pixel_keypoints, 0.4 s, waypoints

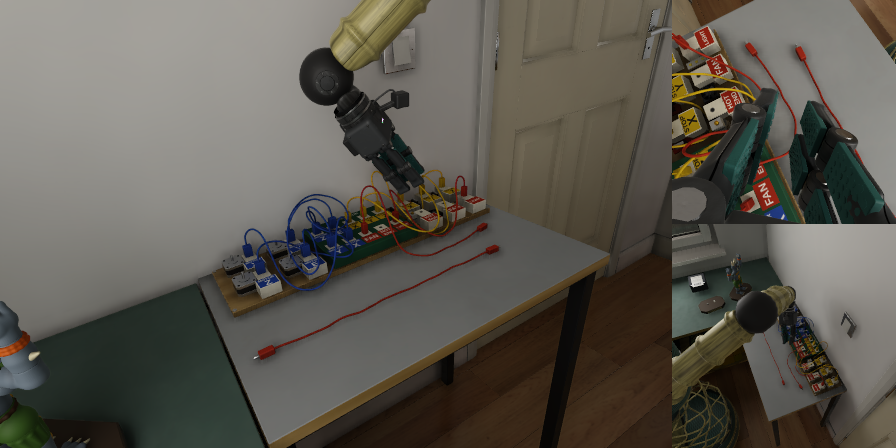R 132 -90 739, 64 63 44, -17 68 -72, 23. Base. Camera 1174, -11 -88 -46

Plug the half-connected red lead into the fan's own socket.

R565391548603430552612445550 B500500500
